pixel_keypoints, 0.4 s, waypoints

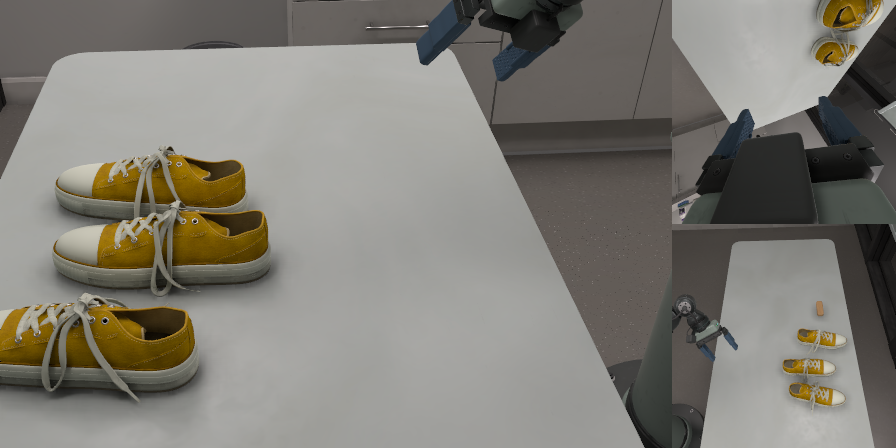R 141 -180 875, -48 40 78, -87 -8 -49, 94. Camera 620, 1 -81 -59

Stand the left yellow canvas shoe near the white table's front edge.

R648193523615336501533256524
